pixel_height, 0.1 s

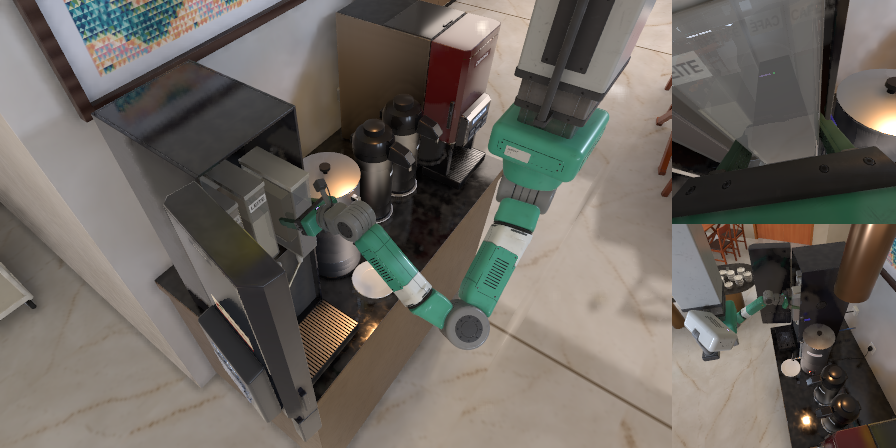R -154 864 806, -71 43 56, 62 0 78, 76. Base. Camera 1396, -4 75 66, 100 5 0

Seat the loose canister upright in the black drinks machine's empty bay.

R294211531500500500505 B500500500
